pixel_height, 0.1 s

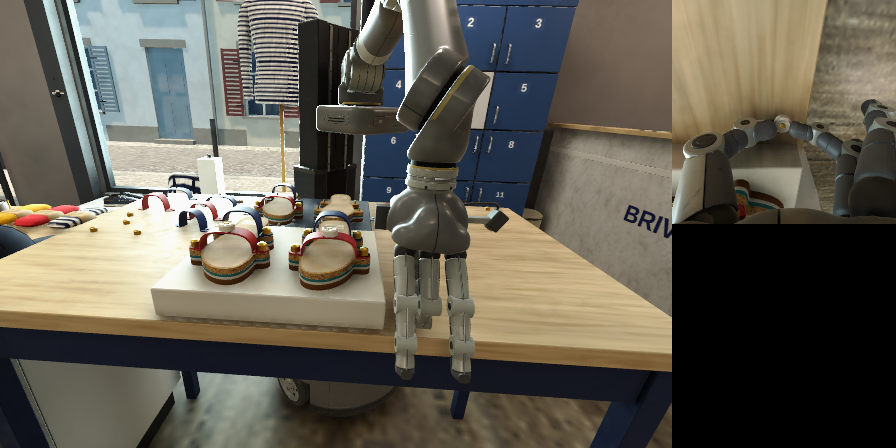R 118 267 363, -1 100 -7, -5 -7 -100, 14, tips 0 -21 158, 30 106 170, 0 16 160, -30 107 170. Base. Camera 284, 1 36 93, 100 -3 0

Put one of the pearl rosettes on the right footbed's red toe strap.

R413292042500493500486t500507497i500492505m500490495r500492505 B500500500
